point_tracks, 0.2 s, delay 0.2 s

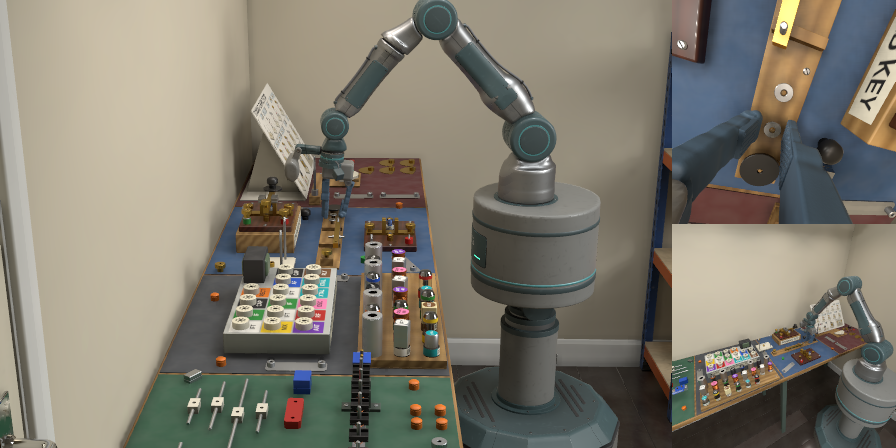R -21 -29 2728, -7 95 32, -100 -8 1, 28. Base. Camera 1626, -1 -95 -32
0: (330.2, 169.5, 2.690)
1: (336.0, 212.8, 2.728)
2: (318.4, 211.5, 2.728)
base: (0.000, 0.000, 0.000)

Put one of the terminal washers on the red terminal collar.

0: (330.8, 170.9, 2.691)
1: (336.5, 214.1, 2.729)
2: (318.9, 212.7, 2.729)
